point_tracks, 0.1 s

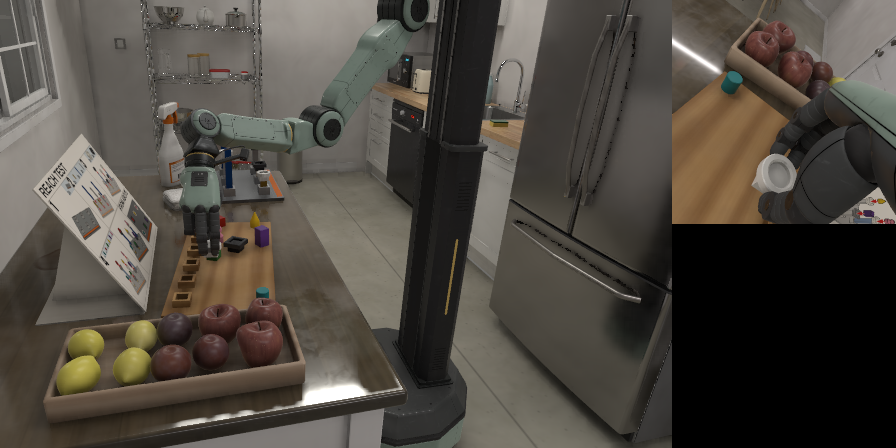R -274 42 1063, -5 94 35, 17 35 -92, 36, tips 20 26 149, 31 81 150, 8 80 150, -14 50 70. Base. Camera 1462, 4 -92 -39
0: (206.6, 189.5, 1.022)
1: (209.9, 237.7, 1.089)
2: (208.1, 247.6, 1.037)
3: (0.020, 0.026, 0.149)
4: (0.031, 0.081, 0.150)
5: (0.008, 0.080, 0.150)
6: (-0.014, 0.050, 0.070)
base: (0.000, 0.000, 0.000)

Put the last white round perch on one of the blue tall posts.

0: (206.2, 170.4, 1.048)
1: (210.3, 219.6, 1.109)
2: (207.6, 226.1, 1.071)
3: (0.020, 0.040, 0.146)
4: (0.030, 0.073, 0.148)
5: (0.008, 0.072, 0.148)
6: (-0.014, 0.050, 0.068)
